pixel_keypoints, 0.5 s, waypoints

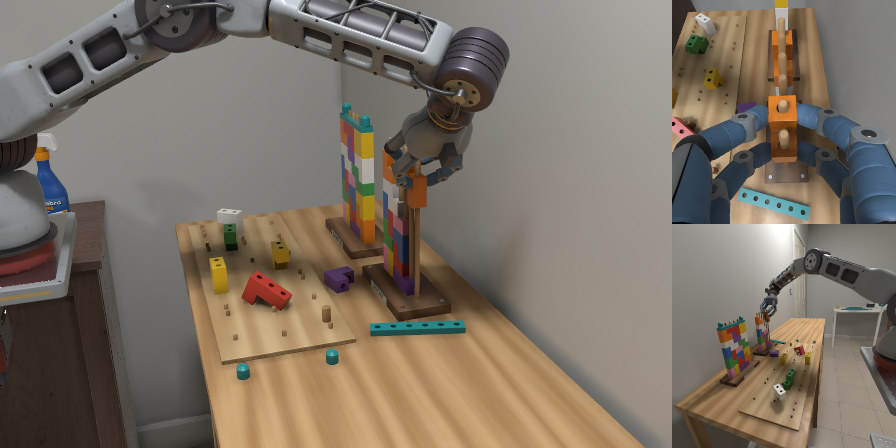R 122 -83 1109, -17 41 90, 96 -12 23, 18, tips 19 -17 146, 18 16 147, -18 17 146, -18 -17 147. Camera 1386, -4 -94 -35

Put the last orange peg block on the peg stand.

R601437527572491526586489522t500511496i500483493m500483493r500516493
